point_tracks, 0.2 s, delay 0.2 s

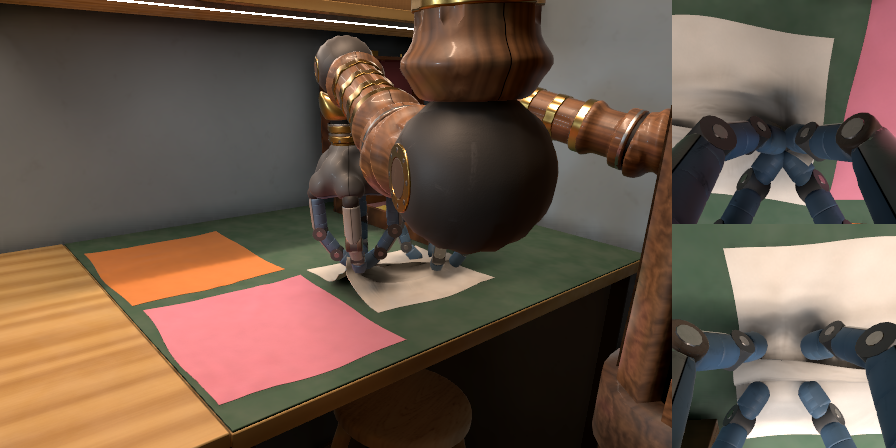R 172 54 923, -8 97 23, -99 -10 10, 45, tips 0 -32 178, 32 0 178, 0 32 178, -33 1 178. L 36 55 815, 9 95 30, -12 31 -94, 5, tips 0 13 176, 10 1 174, 1 -11 174, -11 -2 175. Base. Camera 324, 3 -96 -28
0: (443.5, 185.3, 0.896)
1: (454.0, 256.3, 0.920)
2: (416.1, 252.3, 0.927)
3: (0.000, -0.032, 0.178)
4: (0.032, 0.000, 0.178)
5: (0.000, 0.032, 0.178)
6: (-0.033, 0.001, 0.178)
10: (352.7, 182.1, 0.778)
11: (358.3, 262.3, 0.803)
12: (359.6, 256.1, 0.827)
13: (0.000, 0.013, 0.176)
14: (0.010, 0.001, 0.174)
15: (0.001, -0.011, 0.174)
16: (-0.011, -0.002, 0.175)
base: (0.000, 0.000, 0.000)

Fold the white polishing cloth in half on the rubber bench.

0: (444.7, 187.3, 0.900)
1: (450.5, 257.4, 0.924)
2: (423.7, 254.9, 0.929)
3: (0.000, -0.024, 0.175)
4: (0.020, 0.000, 0.173)
5: (0.000, 0.019, 0.173)
6: (-0.020, 0.000, 0.173)
10: (352.6, 182.1, 0.779)
11: (358.4, 261.6, 0.805)
12: (359.4, 256.7, 0.824)
13: (0.000, 0.010, 0.174)
14: (0.007, 0.000, 0.173)
15: (0.000, -0.008, 0.173)
16: (-0.006, 0.000, 0.171)
